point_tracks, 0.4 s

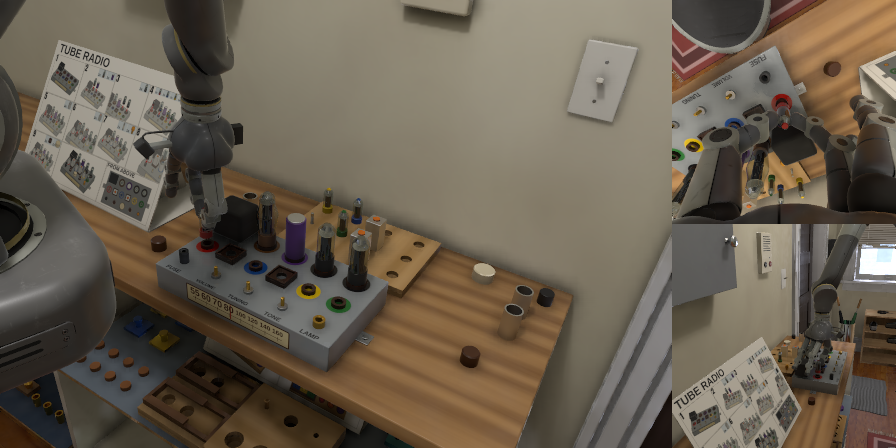R -221 -20 940, -10 82 56, -49 -53 69, 14, tips 0 -19 175, 30 94 177, 0 18 178, -30 103 173. Base. Camera 610, 7 -85 -52
0: (201.6, 147.0, 0.873)
1: (207.1, 216.2, 0.928)
2: (200.5, 205.8, 0.952)
3: (0.000, -0.019, 0.175)
4: (0.030, 0.094, 0.177)
5: (0.000, 0.018, 0.178)
6: (-0.030, 0.103, 0.173)
base: (0.000, 0.000, 0.000)

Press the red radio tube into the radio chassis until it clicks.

0: (200.8, 151.2, 0.874)
1: (206.2, 217.4, 0.936)
2: (202.3, 211.2, 0.950)
3: (0.000, -0.004, 0.168)
5: (0.000, -0.008, 0.167)
6: (-0.030, 0.108, 0.170)
